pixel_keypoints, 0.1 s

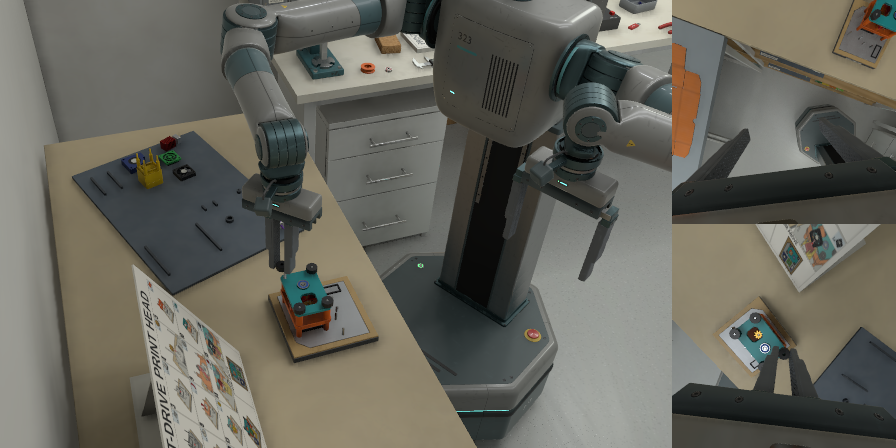R -97 69 1306, -5 76 65, -90 -31 30, 20. L 342 43 1178, -4 75 66, -74 -46 49, 128. Base. Camera 1043, 4 -75 -66

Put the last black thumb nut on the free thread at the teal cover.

R447480505452558506442553502 L726452500670506500749571500 B500500500
